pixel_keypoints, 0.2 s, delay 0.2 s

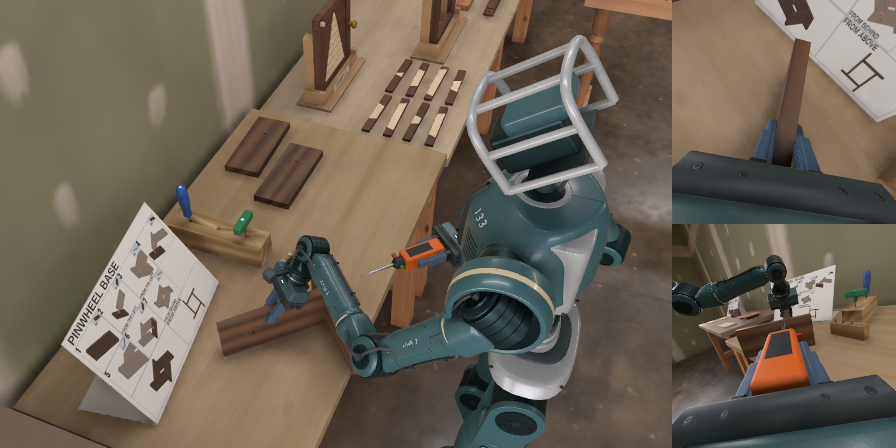R 202 80 1780, -91 31 -28, -41 -64 65, 42. L -158 212 1697, -51 74 44, -39 -65 65, 22. Base. Camera 2240, -2 -71 -71

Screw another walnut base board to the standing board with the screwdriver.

R620526501584559503574538499 L459581503433630499436639507 B500500500
